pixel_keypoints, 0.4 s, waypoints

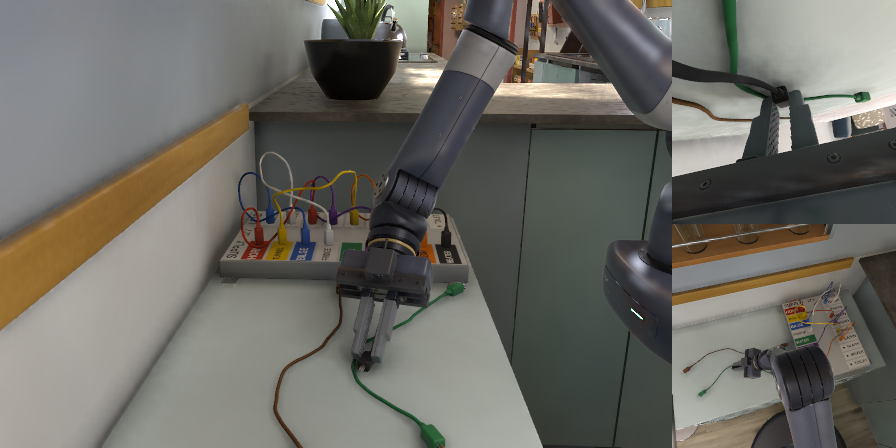R 38 147 774, -25 83 -51, 95 9 -31, 13. Base. Camera 383, 0 -96 -29

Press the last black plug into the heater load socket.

R554497490525622487541626492 B500500500
